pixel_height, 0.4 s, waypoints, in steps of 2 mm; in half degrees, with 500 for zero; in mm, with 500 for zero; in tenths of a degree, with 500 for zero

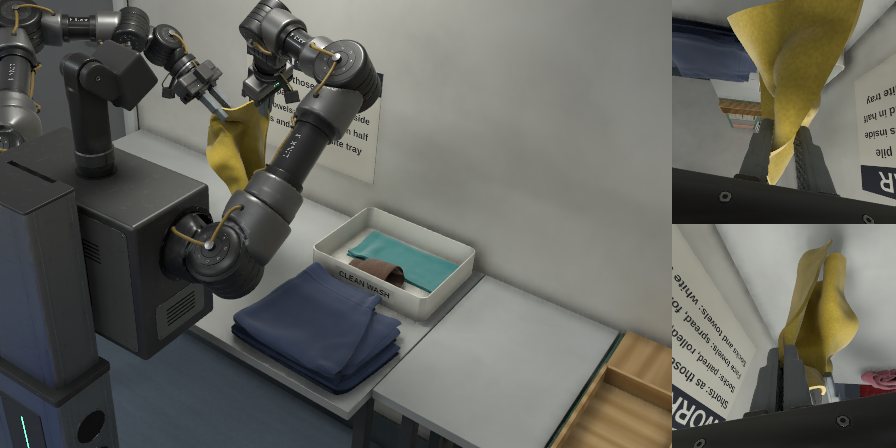R -118 725 1599, -9 88 46, -63 31 -71, 3. L -211 765 1657, 72 61 -33, 51 -14 85, 21. Base. Camera 1847, 3 54 84, 100 -5 0

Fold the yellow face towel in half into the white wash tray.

R265108561500499500497 L226111541500501499515 B500500500
